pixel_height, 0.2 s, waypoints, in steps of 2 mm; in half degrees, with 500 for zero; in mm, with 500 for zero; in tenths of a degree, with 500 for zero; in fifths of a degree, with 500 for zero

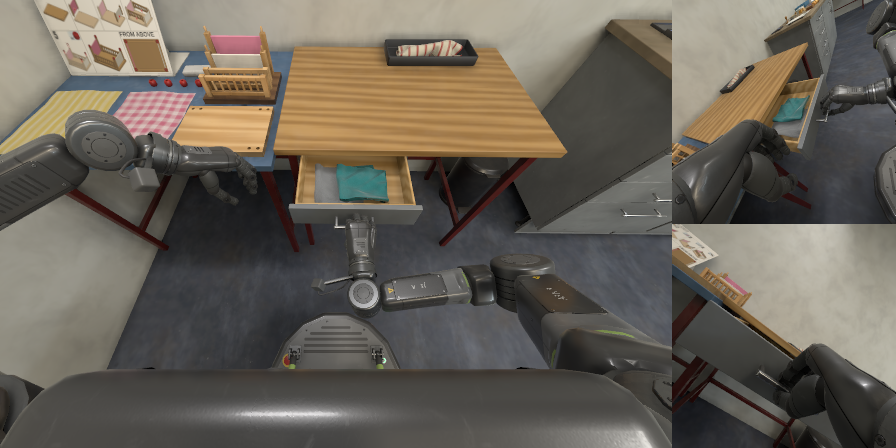R 43 559 307, -2 69 72, -1 -72 69, 0, tips 16 36 124, 21 49 124, 4 49 123, -12 51 120, -28 51 109. L -207 399 299, 18 98 -7, -76 9 -64, 29, tips 15 -25 124, 20 -69 125, 4 -69 125, -13 -69 122, -27 -71 109. Base. Head 0 54. Camera 1287, 0 87 49, 100 0 0

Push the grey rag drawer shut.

R350215365500500502500t503531486i499491496m500497498r500499500l500498499 L241193444500500500501t500500500m500500500r500500500l500500500 B500500500
